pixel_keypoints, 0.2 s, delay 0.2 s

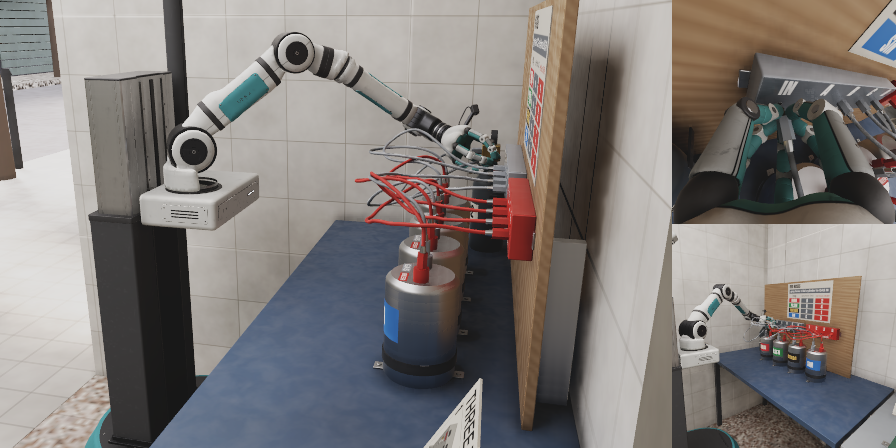R 408 -165 1692, 71 49 -50, -70 61 -38, 13, tips 0 -15 145, 14 -3 145, 8 11 144, -9 12 144, -13 -4 145. Base. Camera 635, 0 -96 -29

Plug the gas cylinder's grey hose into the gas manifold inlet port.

R622376498662402496657409499t500511494i484501491m495490494r509490493l515504491 B500500500
